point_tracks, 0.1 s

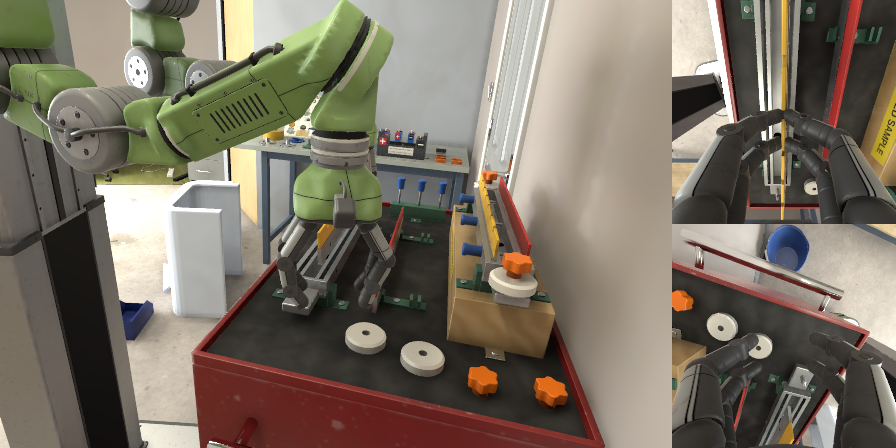R -4 75 489, -5 93 37, -99 -1 -10, 56, tips 18 -36 147, 18 36 147, -18 36 147, -18 -36 147. L 20 -51 764, -4 93 38, 97 13 -23, 0, tips 19 5 145, 18 -7 145, -18 -7 146, -18 6 145. Base. Camera 1315, 5 -93 -37
0: (336.6, 188.5, 0.444)
1: (363.7, 287.3, 0.493)
2: (298.8, 287.7, 0.485)
3: (0.018, -0.036, 0.147)
4: (0.018, 0.036, 0.147)
5: (-0.018, 0.036, 0.147)
6: (-0.018, -0.036, 0.147)
10: (349.1, 127.8, 0.718)
11: (351.2, 195.3, 0.761)
12: (340.4, 194.0, 0.766)
13: (0.019, 0.005, 0.145)
14: (0.018, -0.007, 0.145)
15: (-0.018, -0.007, 0.146)
16: (-0.018, 0.006, 0.145)
base: (0.000, 0.000, 0.000)

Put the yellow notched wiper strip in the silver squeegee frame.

0: (337.0, 188.7, 0.444)
1: (364.1, 287.6, 0.493)
2: (299.0, 288.0, 0.485)
10: (333.5, 130.1, 0.727)
11: (335.6, 196.7, 0.771)
12: (325.1, 195.3, 0.775)
13: (0.019, -0.022, 0.126)
14: (0.018, 0.034, 0.115)
15: (-0.018, 0.035, 0.113)
16: (-0.018, -0.034, 0.114)
